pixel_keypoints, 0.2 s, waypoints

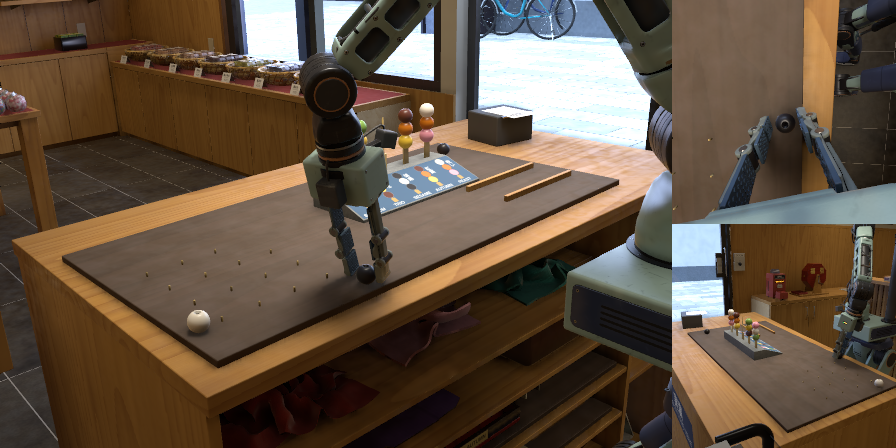R 43 57 1052, 19 82 54, 83 16 -53, 41. Base. Camera 468, -5 -93 -35

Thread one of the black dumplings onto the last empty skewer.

R513458502511555502546568502 B500500500
